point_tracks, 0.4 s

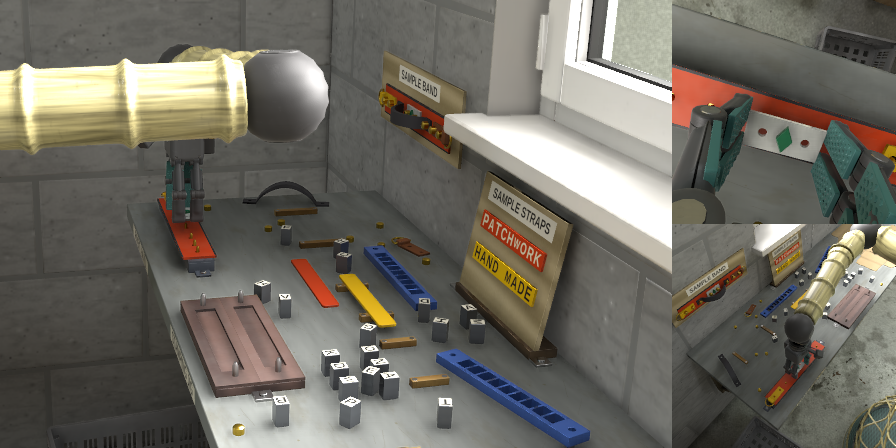R -257 -30 1800, -4 95 31, -28 -31 91, 62. Camera 612, 4 -95 -32
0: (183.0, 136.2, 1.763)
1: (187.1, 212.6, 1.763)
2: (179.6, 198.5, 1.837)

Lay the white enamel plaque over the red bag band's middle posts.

0: (183.5, 145.3, 1.768)
1: (186.8, 221.2, 1.770)
2: (179.7, 207.1, 1.841)
